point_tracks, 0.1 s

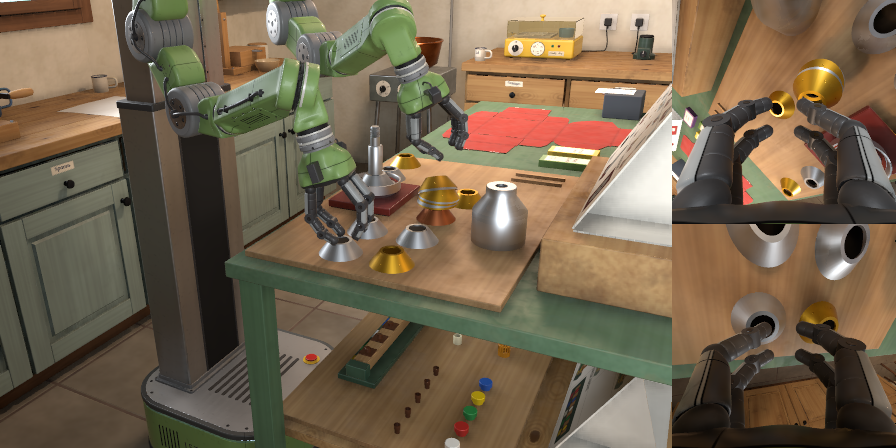R 19 11 1085, 32 91 26, 89 -19 -42, 26, tips 18 -21 146, 18 21 147, -18 21 146, -18 -21 147. L 209 -148 1231, 44 82 38, -88 47 -1, 26, tips 18 21 146, 18 -21 147, -18 -21 147, -18 21 146. Base. Camera 481, -3 -93 -38
0: (323.5, 163.1, 1.054)
1: (334.2, 232.2, 1.095)
2: (358.8, 227.1, 1.075)
3: (0.018, -0.021, 0.146)
4: (0.018, 0.021, 0.147)
5: (-0.018, 0.021, 0.146)
6: (-0.018, -0.021, 0.147)
10: (419.9, 89.7, 1.186)
11: (433.6, 151.5, 1.230)
12: (454.7, 140.2, 1.231)
13: (0.018, 0.021, 0.146)
14: (0.018, -0.021, 0.147)
15: (-0.018, -0.021, 0.147)
16: (-0.018, 0.021, 0.146)
base: (0.000, 0.000, 0.000)

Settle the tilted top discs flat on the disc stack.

0: (323.5, 163.1, 1.054)
1: (334.2, 232.2, 1.095)
2: (358.9, 227.1, 1.075)
4: (0.018, 0.021, 0.146)
5: (-0.018, 0.020, 0.146)
10: (419.9, 89.6, 1.188)
11: (431.4, 152.6, 1.231)
12: (455.9, 139.9, 1.232)
13: (0.018, 0.027, 0.146)
14: (0.018, -0.027, 0.147)
15: (-0.018, -0.027, 0.147)
16: (-0.018, 0.027, 0.146)
